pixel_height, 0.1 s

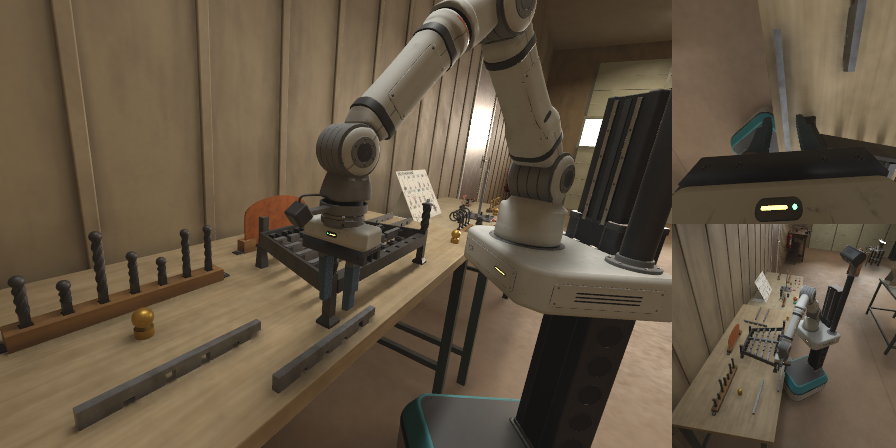R 17 236 446, 0 100 0, -80 0 60, 34. Base. Camera 329, 2 26 97, 100 -7 0

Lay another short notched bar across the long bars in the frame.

R335304077500500500500 B500500500
